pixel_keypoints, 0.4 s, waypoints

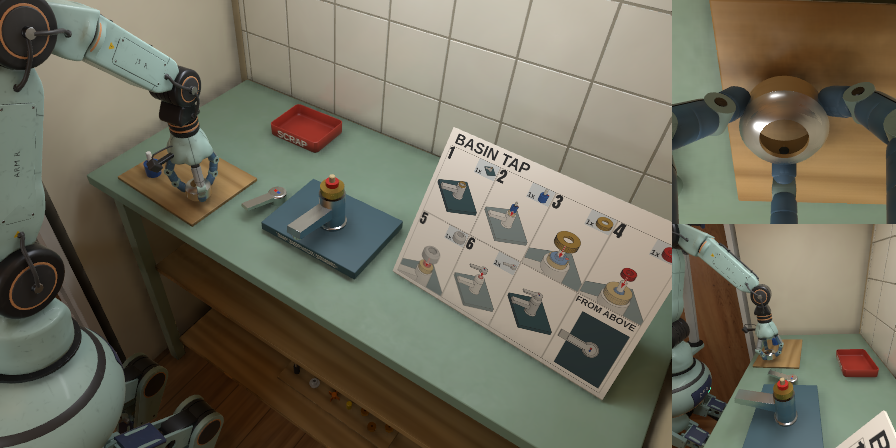R -302 -81 1205, 0 72 70, -40 -64 66, 47, tips 0 -32 146, 28 16 146, -26 15 146. Base. Camera 823, 0 -72 -69

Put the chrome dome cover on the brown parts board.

R353388511366461517362444503t500504499i495496498m505497498
